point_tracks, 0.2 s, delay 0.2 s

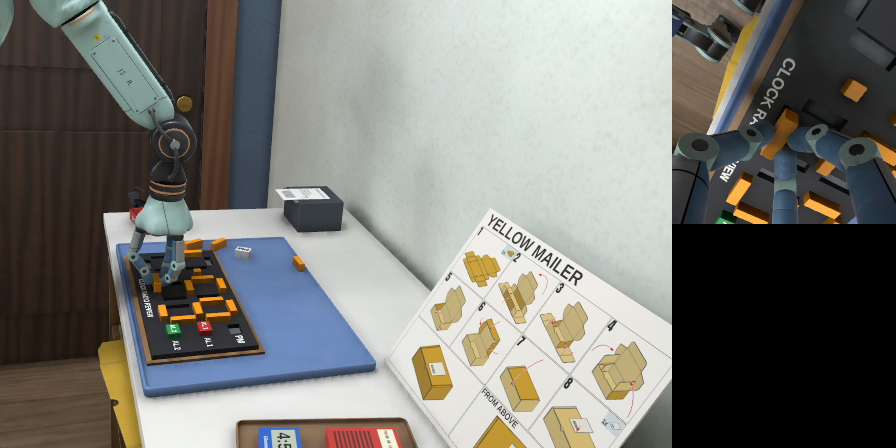R -310 92 1253, -16 93 33, 93 3 38, 11, tips 0 -17 147, 8 7 146, -9 7 146. Base. Camera 1463, 10 -93 -35
0: (164.4, 211.4, 1.214)
1: (150.1, 275.3, 1.248)
2: (167.8, 275.3, 1.259)
3: (0.000, -0.017, 0.147)
4: (0.008, 0.007, 0.146)
5: (-0.009, 0.007, 0.146)
base: (0.000, 0.000, 0.000)

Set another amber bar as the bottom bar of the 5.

0: (164.5, 214.0, 1.216)
1: (153.2, 278.0, 1.251)
2: (164.7, 277.9, 1.258)
3: (0.000, -0.012, 0.145)
4: (0.006, 0.004, 0.144)
5: (-0.008, 0.004, 0.144)
